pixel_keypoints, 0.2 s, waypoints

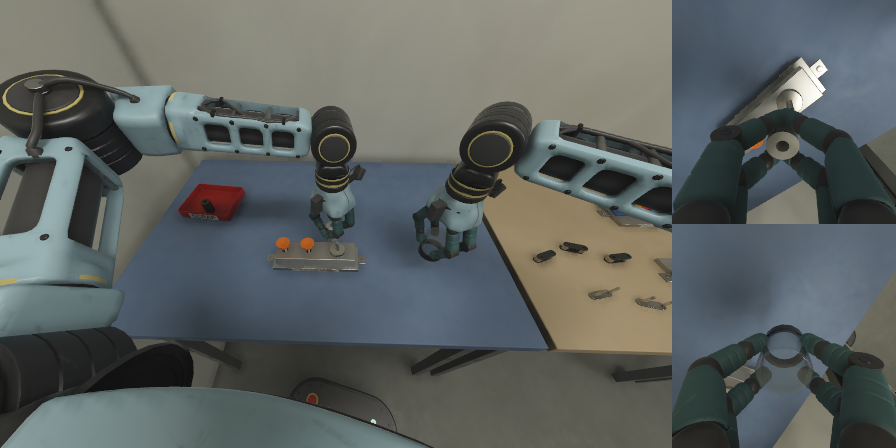R 198 36 446, 0 65 76, 38 71 -60, 27, tips 19 -22 130, 19 22 130, -19 21 130, -19 -20 130. L -7 13 503, -1 65 76, 73 53 -44, 0, tips 20 2 130, 19 -4 130, -19 -5 129, -19 1 129. Base. Camera 522, 0 -64 -77

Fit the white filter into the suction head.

R623459500592516490602534510t499516495i504473488m504474488r504525489 L501455520505517514497508520t499490494i500516490m500514492r500487492
